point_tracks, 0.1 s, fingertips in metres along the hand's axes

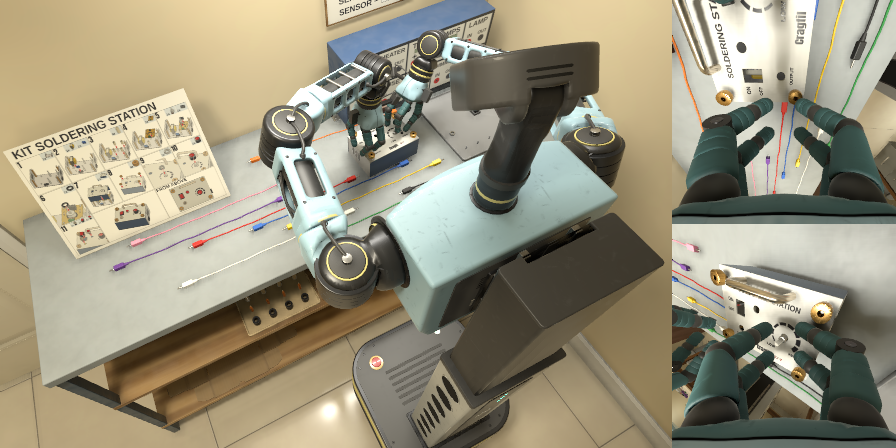R 168 -273 1203, -32 76 56, 66 -24 71, 22, tips 19 -19 131, 19 19 131, -19 19 131, -19 -19 131. L 74 -207 1140, -2 60 80, 52 69 -50, 22, tips 18 19 131, 19 -19 131, -19 -19 131, -19 20 131. Base. Camera 963, -5 -54 -84
0: (415.1, 82.0, 1.136)
1: (392.0, 123.9, 1.188)
2: (400.8, 122.7, 1.218)
3 thumb: (0.019, -0.019, 0.131)
4 index: (0.019, 0.019, 0.131)
5 middle: (-0.019, 0.019, 0.131)
6 ring: (-0.019, -0.019, 0.131)
10: (367.3, 105.9, 1.043)
11: (368.1, 148.3, 1.129)
12: (359.2, 138.6, 1.150)
13 thumb: (0.018, 0.019, 0.131)
14 index: (0.019, -0.019, 0.131)
15 middle: (-0.019, -0.019, 0.131)
16 ring: (-0.019, 0.020, 0.131)
base: (0.000, 0.000, 0.000)

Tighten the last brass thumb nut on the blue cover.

0: (414.6, 86.0, 1.148)
1: (389.8, 127.8, 1.192)
2: (402.6, 126.0, 1.237)
4 index: (0.019, 0.040, 0.134)
5 middle: (-0.019, 0.045, 0.133)
10: (363.2, 100.4, 1.057)
11: (369.2, 141.8, 1.143)
12: (355.0, 136.8, 1.157)
13 thumb: (0.018, 0.018, 0.131)
